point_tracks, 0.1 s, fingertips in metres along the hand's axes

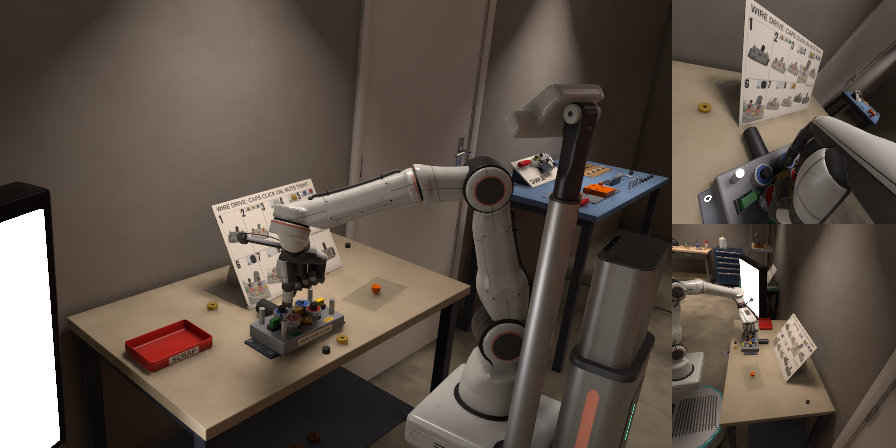R -111 192 1505, -6 94 34, 15 -33 93, 12, tips 24 43 154, 25 91 157, 9 62 105, -14 57 92, -30 56 82. Base. Camera 794, 6 -94 -34
0: (292.2, 255.9, 1.464)
1: (289.1, 303.2, 1.490)
2: (291.9, 297.5, 1.520)
3 thumb: (0.024, 0.043, 0.154)
4 index: (0.025, 0.091, 0.157)
5 middle: (0.009, 0.062, 0.105)
6 ring: (-0.014, 0.057, 0.092)
7 little: (-0.030, 0.056, 0.082)
base: (0.000, 0.000, 0.000)

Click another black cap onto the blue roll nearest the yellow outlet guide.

0: (309.5, 259.3, 1.452)
1: (305.9, 306.8, 1.478)
2: (308.8, 301.1, 1.507)
3 thumb: (0.024, 0.043, 0.155)
4 index: (0.025, 0.090, 0.156)
6 ring: (-0.014, 0.058, 0.093)
7 little: (-0.030, 0.056, 0.084)
